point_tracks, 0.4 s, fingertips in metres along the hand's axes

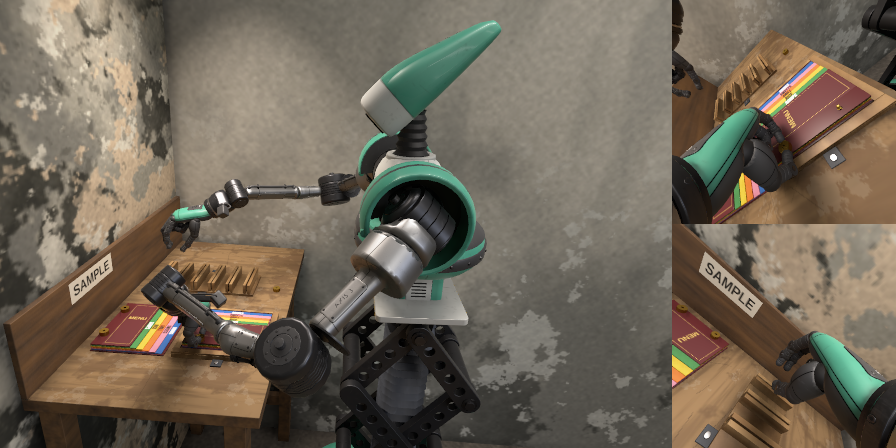R -443 59 1204, -39 88 28, -91 -32 -26, 21, tips 15 29 125, 24 65 125, 6 65 125, -10 40 66, -21 39 60. L -314 265 988, -7 93 35, -12 34 -93, 7, tips 21 -32 106, 18 -61 109, 6 -45 62, -10 -43 56, -22 -41 51. Base. Camera 1500, 6 -94 -35
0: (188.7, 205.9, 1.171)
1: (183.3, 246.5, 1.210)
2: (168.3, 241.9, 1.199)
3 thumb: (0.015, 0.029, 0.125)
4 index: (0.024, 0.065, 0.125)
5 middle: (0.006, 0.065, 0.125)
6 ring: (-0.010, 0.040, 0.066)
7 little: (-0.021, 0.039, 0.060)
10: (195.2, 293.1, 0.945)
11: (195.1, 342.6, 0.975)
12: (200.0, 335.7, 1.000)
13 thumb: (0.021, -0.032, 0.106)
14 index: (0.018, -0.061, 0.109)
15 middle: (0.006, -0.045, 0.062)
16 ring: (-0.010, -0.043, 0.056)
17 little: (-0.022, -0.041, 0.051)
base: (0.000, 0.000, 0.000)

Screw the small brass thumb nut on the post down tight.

0: (188.6, 206.0, 1.171)
1: (183.2, 246.6, 1.210)
2: (168.2, 241.9, 1.199)
10: (195.7, 293.7, 0.948)
11: (196.0, 342.1, 0.981)
12: (200.8, 337.1, 0.999)
13 thumb: (0.017, -0.049, 0.096)
14 index: (0.022, -0.043, 0.097)
15 middle: (0.007, -0.045, 0.062)
17 little: (-0.021, -0.041, 0.051)
